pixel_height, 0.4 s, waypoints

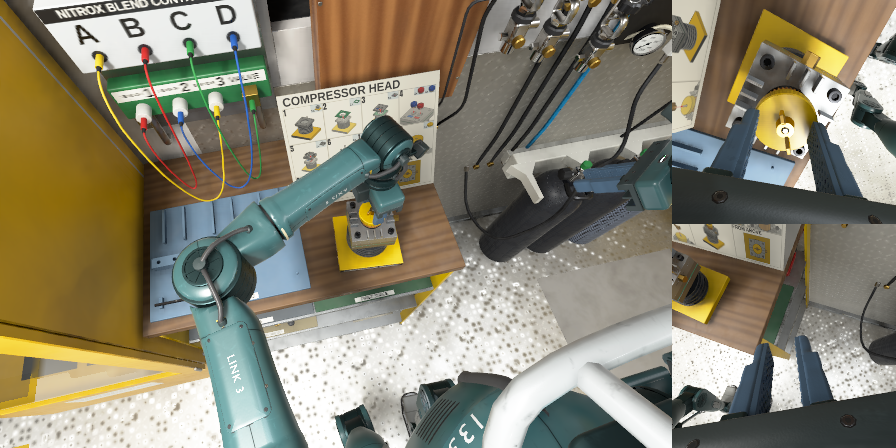R 419 501 315, -39 82 42, 73 0 68, 20. L 75 630 329, 0 100 0, 36 0 -93, 43. Base. Camera 807, 0 91 42, 100 0 0

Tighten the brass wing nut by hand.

L372207176500482500500 B500500500
